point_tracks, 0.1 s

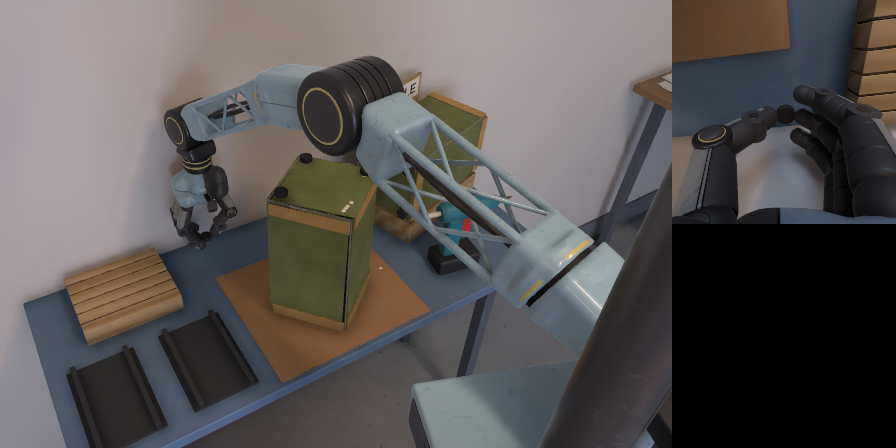R -291 15 1361, -4 76 65, -92 22 -32, 19, tips 0 -20 174, 30 19 177, 0 23 178, -30 20 177. Base. Camera 986, 3 -76 -65
0: (199.7, 186.9, 1.284)
1: (213.9, 227.7, 1.368)
2: (196.5, 231.6, 1.355)
3: (0.000, -0.020, 0.174)
4: (0.030, 0.019, 0.177)
5: (0.000, 0.023, 0.178)
6: (-0.030, 0.020, 0.177)
base: (0.000, 0.000, 0.000)

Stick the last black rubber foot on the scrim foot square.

0: (200.9, 167.5, 1.238)
1: (212.2, 211.9, 1.319)
2: (201.2, 214.2, 1.312)
3: (0.000, -0.016, 0.173)
4: (0.030, 0.018, 0.177)
5: (0.000, 0.019, 0.176)
6: (-0.030, 0.019, 0.177)
